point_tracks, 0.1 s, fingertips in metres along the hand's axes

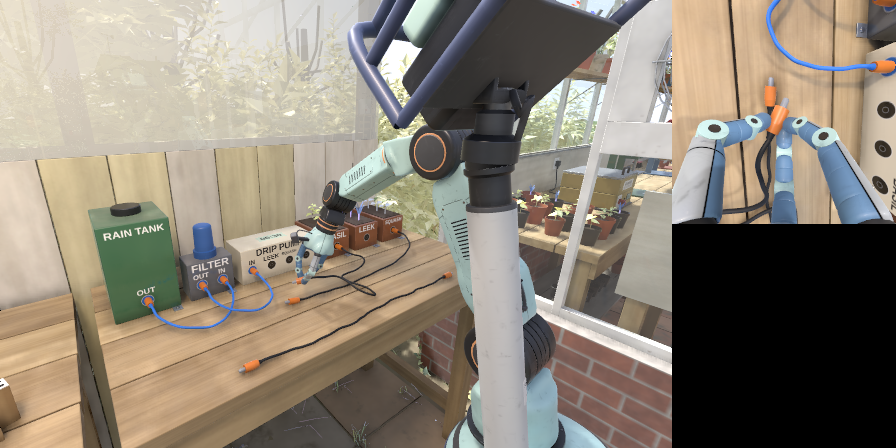R -90 148 979, -40 88 25, -14 -33 93, 7, tips 0 -24 145, 6 2 148, -3 2 146. Base. Camera 527, 1 -95 -32
0: (319.9, 238.4, 0.949)
1: (303.7, 277.1, 0.966)
2: (303.2, 272.7, 0.991)
3 thumb: (0.000, -0.024, 0.145)
4 index: (0.006, 0.002, 0.148)
5 middle: (-0.003, 0.002, 0.146)
base: (0.000, 0.000, 0.000)

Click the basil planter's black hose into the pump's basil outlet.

0: (325.9, 236.3, 0.961)
1: (308.5, 275.5, 0.978)
2: (312.9, 264.1, 1.039)
3 thumb: (0.000, 0.009, 0.124)
4 index: (-0.037, -0.021, 0.097)
5 middle: (0.037, -0.021, 0.098)
